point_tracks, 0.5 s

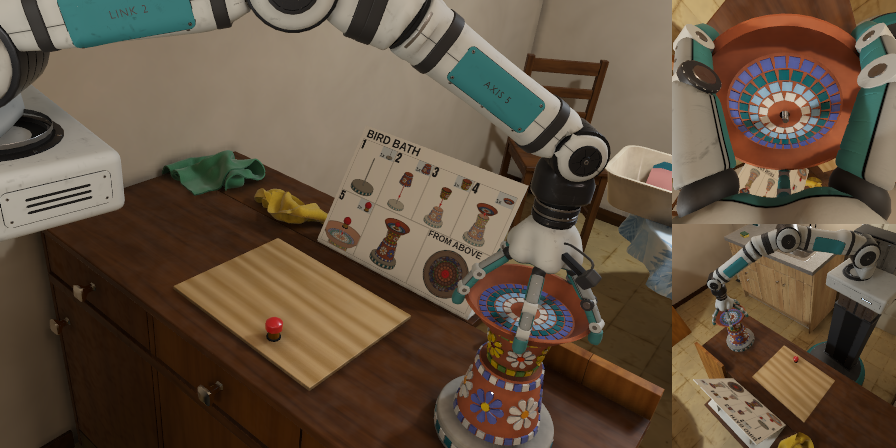R 281 122 909, -8 86 50, -77 -37 52, 158, tips 0 -100 140, 96 -31 138, 60 82 139, -59 81 139, -95 -31 140. Base. Camera 1591, 8 -86 -50
0: (546.4, 236.5, 0.850)
1: (585.1, 334.2, 0.863)
2: (472.2, 280.7, 0.956)
3: (0.000, -0.100, 0.140)
4: (0.096, -0.031, 0.138)
5: (0.060, 0.082, 0.139)
6: (-0.059, 0.081, 0.139)
7: (-0.095, -0.031, 0.140)
base: (0.000, 0.000, 0.000)

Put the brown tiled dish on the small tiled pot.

0: (545.9, 237.7, 0.851)
1: (582.4, 334.3, 0.866)
2: (473.7, 282.7, 0.955)
3: (0.001, -0.091, 0.144)
4: (0.085, -0.027, 0.144)
5: (0.052, 0.070, 0.145)
6: (-0.050, 0.071, 0.145)
7: (-0.086, -0.029, 0.144)
